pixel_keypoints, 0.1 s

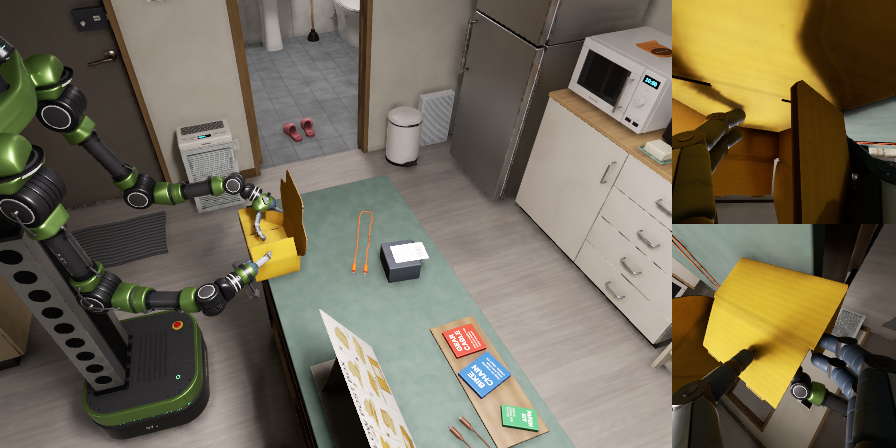R -255 120 1517, 25 -31 92, -80 47 37, 67, tips 0 -43 145, 12 45 146, -12 37 147. L -226 28 1714, 41 91 -8, 85 -35 39, 89, tips 0 55 146, 12 -50 147, -12 -53 147. Base. Camera 2064, -2 -72 -69

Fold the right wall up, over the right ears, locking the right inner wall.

R408574502432545503415560501t500500500i500494500m500500500 L425476508452510511423528512t500499500i500494500m500504500 B500500500
